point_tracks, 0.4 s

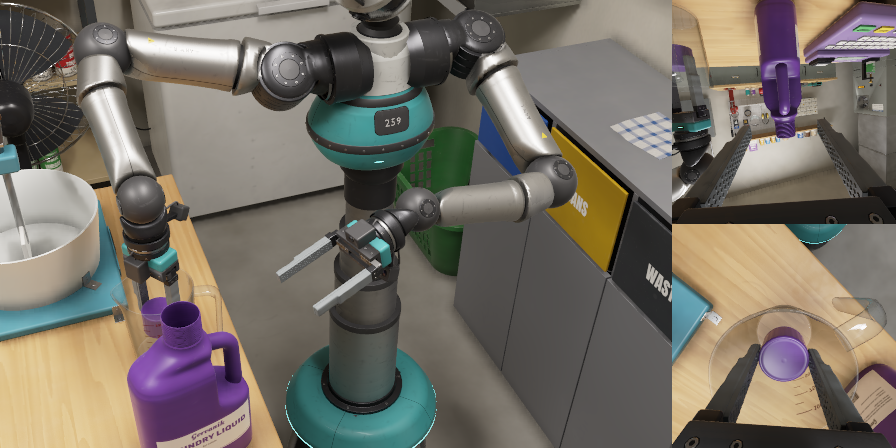R -287 143 1370, -1 78 62, 84 35 -42, 57. L -48 97 1231, -77 52 -37, 62 48 -62, 80. Camera 1933, 1 -79 -61
0: (149.2, 254.9, 1.295)
1: (141.1, 301.7, 1.386)
2: (176.5, 320.2, 1.354)
10: (364.1, 245.4, 1.275)
11: (322.8, 307.8, 1.200)
12: (281.9, 271.3, 1.262)

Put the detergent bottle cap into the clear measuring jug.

0: (153.6, 279.8, 1.328)
1: (147.4, 325.3, 1.416)
2: (177.6, 341.5, 1.388)
